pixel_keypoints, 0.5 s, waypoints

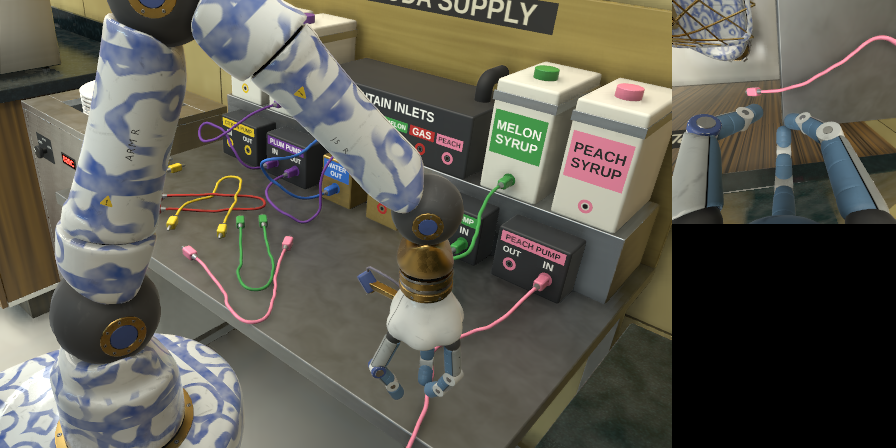R 111 198 759, 7 85 52, 96 -20 20, 21, tips 0 -35 146, 8 4 147, -9 5 147. Base. Camera 648, 4 -87 -49

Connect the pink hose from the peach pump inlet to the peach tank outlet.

R584683479563775504597795470t500499500i500500500m500500500 B500500500
